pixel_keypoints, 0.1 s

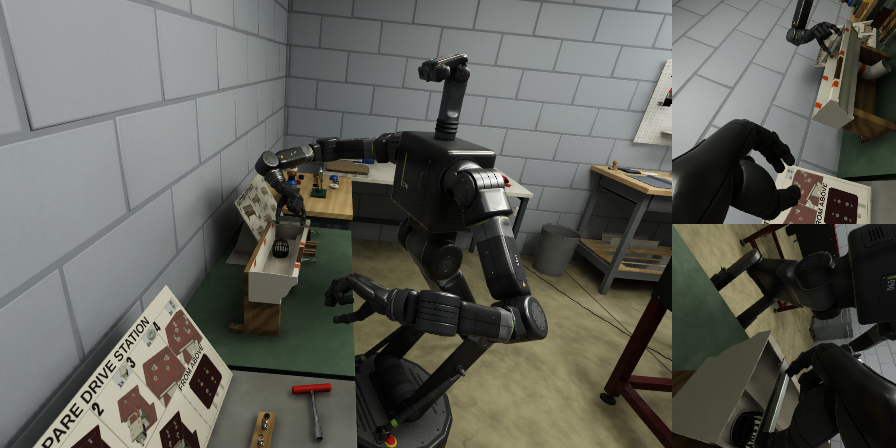R -163 -12 1310, -9 99 -14, 100 9 -2, 48, tips 11 4 125, 14 90 126, 6 45 62, -10 43 56, -22 42 51. L -1 179 768, -76 54 35, 34 80 -49, 22, tips 15 -28 125, 24 -65 126, 6 -65 126, -10 -40 66, -22 -39 59. Base. Camera 772, 9 -91 -40

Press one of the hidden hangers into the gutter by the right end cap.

R457444497446491497461494498t504516500i502484500m500500500r500499500l500500500 L544585499501638502495615498t500501500i500499499m500500500r500500499l500500499 B500500500
